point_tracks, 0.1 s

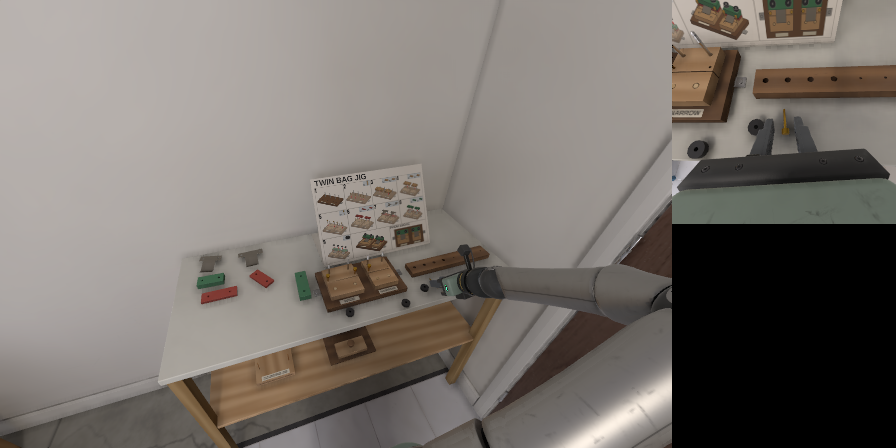R 322 181 850, -27 20 94, 92 -22 31, 28. Base. Camera 677, 0 -81 -59
0: (465.3, 281.0, 0.736)
1: (431.3, 283.0, 0.842)
2: (443.7, 278.5, 0.857)
base: (0.000, 0.000, 0.000)

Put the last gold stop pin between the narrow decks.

0: (464.3, 283.5, 0.742)
1: (430.7, 285.2, 0.848)
2: (442.9, 280.8, 0.863)
